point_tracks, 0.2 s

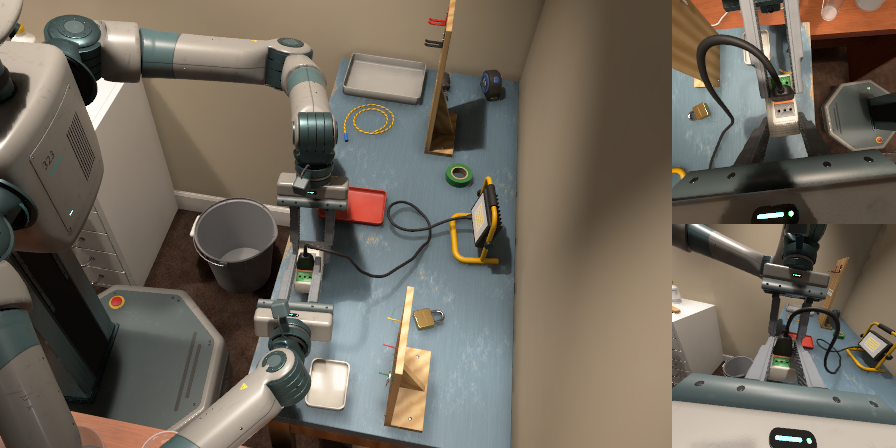R -57 75 1169, 9 -62 78, 100 7 -6, 35. L -48 60 1232, -4 85 52, -100 -8 5, 50. Camera 1131, 1 -61 -79
0: (295.2, 310.3, 1.076)
1: (289.7, 262.1, 1.171)
2: (318.9, 264.3, 1.167)
10: (312.0, 200.4, 1.170)
11: (293.1, 252.2, 1.234)
12: (328.3, 255.0, 1.231)

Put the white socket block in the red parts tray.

0: (295.2, 310.5, 1.076)
1: (283.5, 261.3, 1.171)
2: (325.0, 264.5, 1.166)
10: (311.9, 200.9, 1.171)
11: (295.5, 252.5, 1.235)
12: (325.6, 255.0, 1.232)
